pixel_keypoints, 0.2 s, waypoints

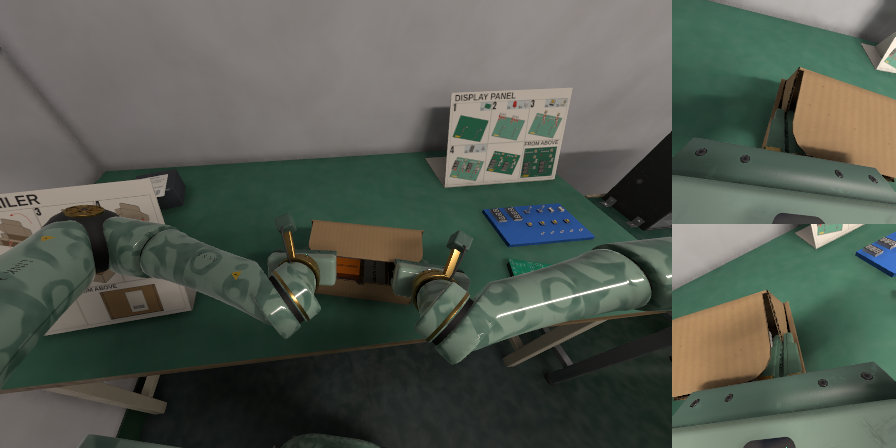R 162 75 500, 10 -20 97, 99 15 -7, 2. L -48 53 517, 8 -20 98, 100 2 -7, 2. Base. Camera 1350, 0 -68 -73

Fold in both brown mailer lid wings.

R596595494570553496587557495 L464569500480536500473536499 B500500500
